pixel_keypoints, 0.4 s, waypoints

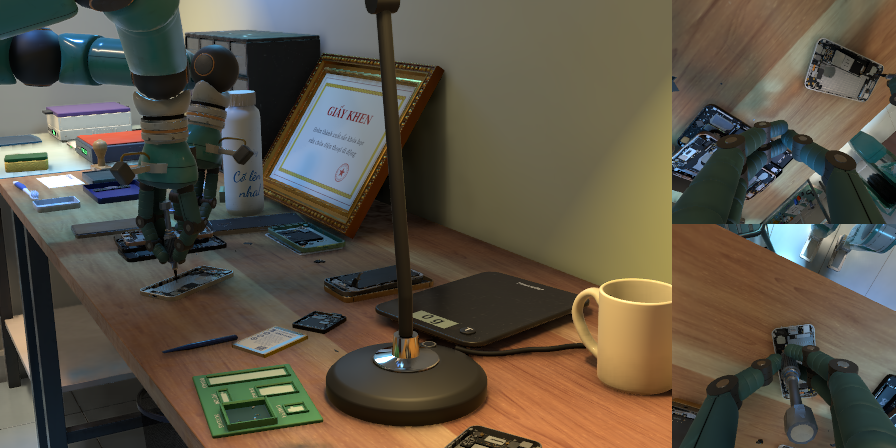R -213 35 1222, 3 97 25, -79 -13 60, 3, tips 0 -9 145, 12 9 146, -12 13 146. L -223 0 1384, -18 98 1, -34 -5 -94, 0, tips 0 6 145, 12 -4 146, -12 -3 146. Base. Camera 391, -2 -97 -25

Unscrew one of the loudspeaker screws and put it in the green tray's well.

R330403501336540500337534503t500521489i500490496m500477489 L365381500t500498499i500502499m500502500 B500500500
